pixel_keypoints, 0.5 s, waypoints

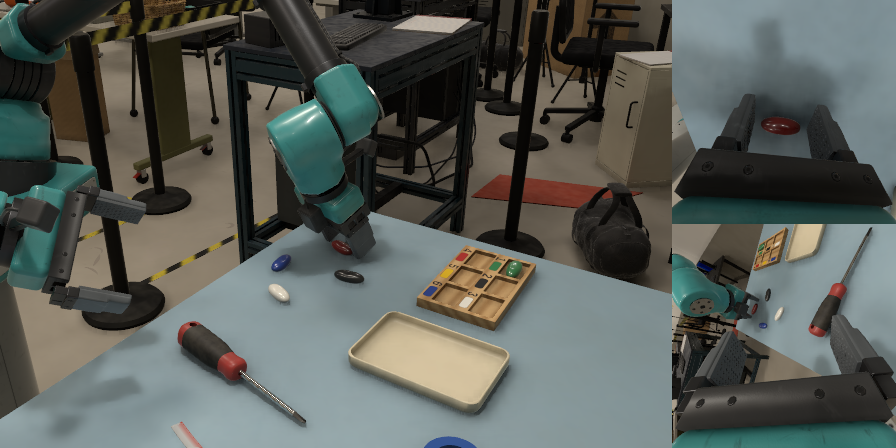R -226 34 712, 88 23 42, -2 90 -44, 94. L 18 19 1005, 33 69 65, 63 35 -69, 59. Camera 1289, 0 -89 -45

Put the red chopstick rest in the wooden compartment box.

L484430500524529506499506494
